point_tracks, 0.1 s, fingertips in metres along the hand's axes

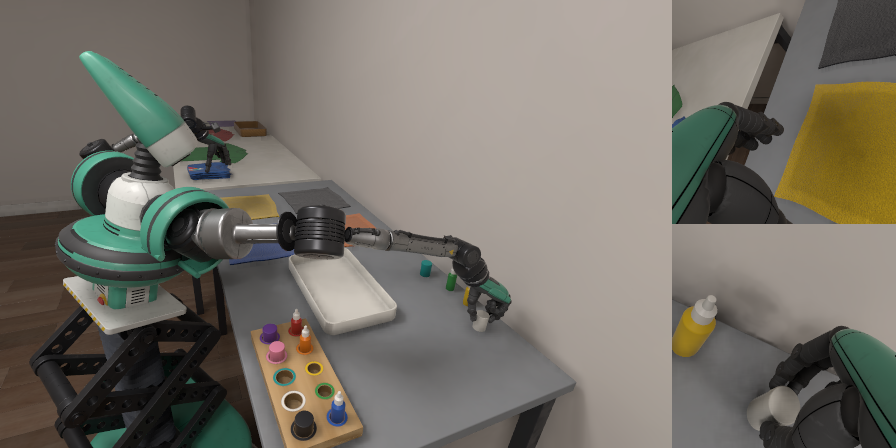R 366 230 934, -6 91 42, 98 -2 18, 25, tips 15 25 124, 23 66 126, 6 66 126, -10 40 60, -21 40 54. L -454 -225 1439, -4 90 43, -43 37 -82, 96, tips 15 12 123, 21 -106 124, 4 -106 125, -13 -107 122, -28 -104 102. Base. Camera 1446, 5 -90 -43
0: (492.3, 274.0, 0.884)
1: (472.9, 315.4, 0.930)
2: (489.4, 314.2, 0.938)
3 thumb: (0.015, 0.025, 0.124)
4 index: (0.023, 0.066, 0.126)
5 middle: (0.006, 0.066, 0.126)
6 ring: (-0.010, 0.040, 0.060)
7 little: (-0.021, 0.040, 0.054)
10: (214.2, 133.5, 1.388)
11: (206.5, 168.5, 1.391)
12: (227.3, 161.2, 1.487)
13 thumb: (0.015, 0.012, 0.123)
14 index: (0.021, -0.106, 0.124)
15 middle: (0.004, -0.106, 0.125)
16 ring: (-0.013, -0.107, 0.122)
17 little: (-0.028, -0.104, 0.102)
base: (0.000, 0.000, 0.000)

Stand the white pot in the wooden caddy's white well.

0: (492.8, 271.8, 0.881)
1: (476.1, 313.2, 0.928)
2: (487.1, 312.4, 0.934)
3 thumb: (0.015, 0.038, 0.121)
4 index: (0.023, 0.060, 0.123)
5 middle: (0.006, 0.059, 0.123)
6 ring: (-0.010, 0.040, 0.058)
7 little: (-0.021, 0.040, 0.052)
10: (214.1, 133.4, 1.388)
11: (206.5, 168.5, 1.391)
12: (227.2, 161.2, 1.487)
